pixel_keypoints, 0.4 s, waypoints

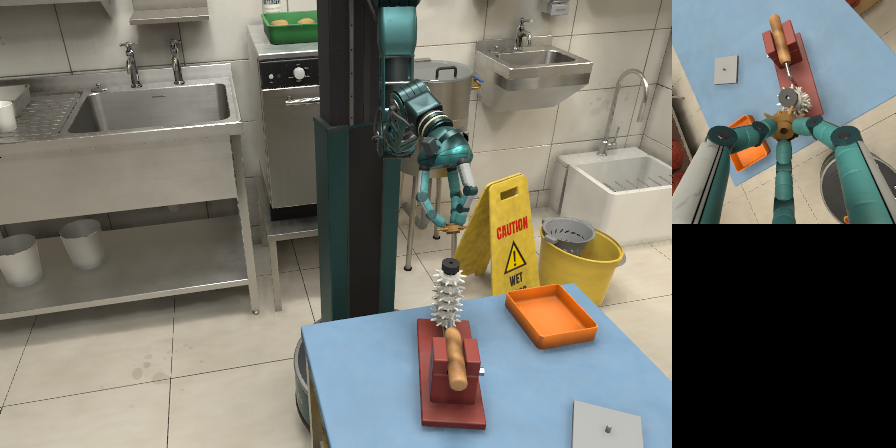R 207 -11 1003, 11 99 -3, -55 9 83, 20, tips 0 -18 153, 17 10 153, -16 9 153. Base. Camera 1591, -2 -86 -50

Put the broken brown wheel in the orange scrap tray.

R674442519697534536685537521t500510496i489493494m511494494 B500500500
